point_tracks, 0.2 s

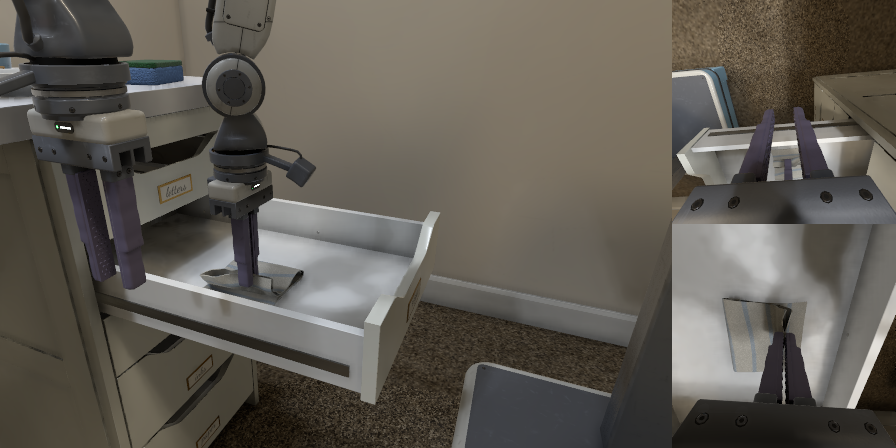R -117 68 580, -1 92 39, -40 35 -85, 3. L -193 40 382, -2 92 39, -93 -16 34, 24. Camera 797, 2 -92 -39
0: (241.2, 188.7, 0.533)
1: (252.3, 270.1, 0.589)
2: (242.6, 277.7, 0.570)
10: (89.2, 132.1, 0.335)
11: (98.3, 263.5, 0.389)
12: (136.0, 273.3, 0.374)

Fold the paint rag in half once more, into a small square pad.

0: (239.1, 198.1, 0.531)
1: (250.7, 278.7, 0.588)
2: (240.2, 287.2, 0.567)
10: (89.2, 132.0, 0.335)
11: (98.3, 263.4, 0.389)
12: (136.0, 273.2, 0.374)
